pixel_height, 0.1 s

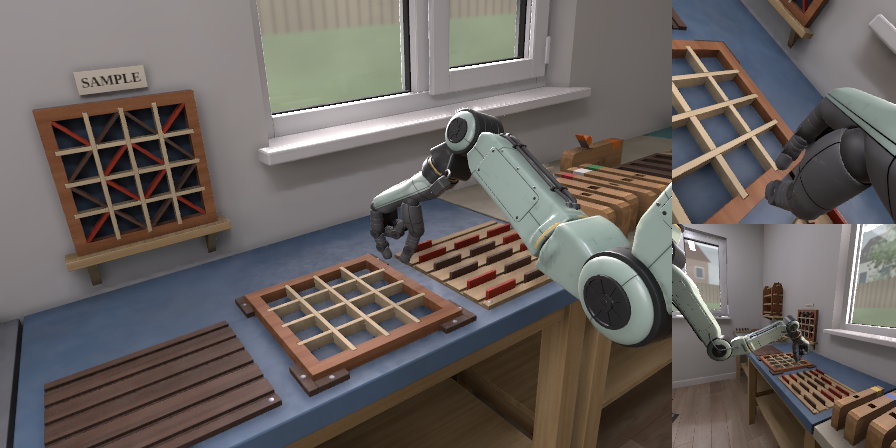R 79 386 813, -5 100 3, -82 -6 57, 5, tips 19 38 149, 21 74 150, 8 52 89, -14 48 80. Base. Camera 449, -3 37 93, 100 9 0

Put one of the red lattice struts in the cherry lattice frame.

R406246061500518500499t500500500i500500500m500500500r500500499 B500500500
